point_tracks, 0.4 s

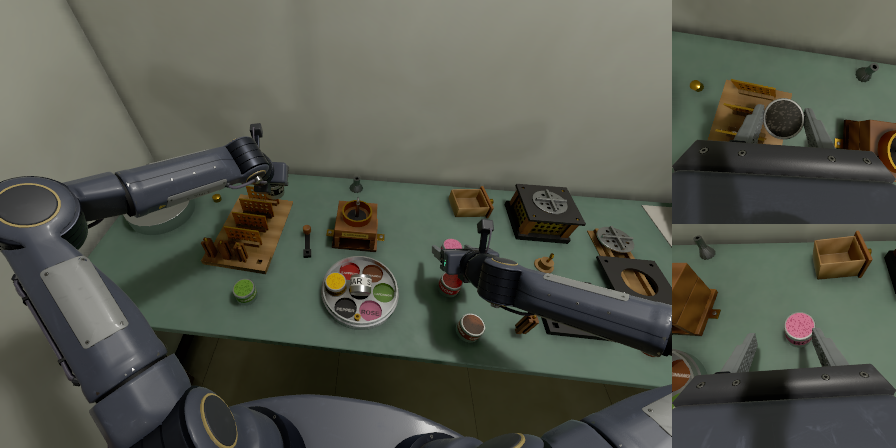R 289 65 781, -3 -17 98, 100 -2 2, 72. L -166 -113 821, 3 4 100, 100 4 -3, 51. Base. Head 7 49. Camera 719, 0 -65 -76
0: (472.8, 263.3, 0.663)
1: (432.4, 249.3, 0.780)
2: (468.8, 248.5, 0.782)
10: (259.6, 170.6, 0.701)
11: (285.3, 180.7, 0.820)
12: (258.6, 179.6, 0.822)
base: (0.000, 0.000, 0.000)
head: (0.124, 0.862)

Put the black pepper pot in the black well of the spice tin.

0: (478.7, 260.8, 0.667)
1: (439.9, 246.5, 0.786)
2: (476.7, 247.6, 0.784)
10: (279.6, 197.9, 0.645)
11: (304.2, 205.2, 0.762)
12: (278.0, 203.3, 0.766)
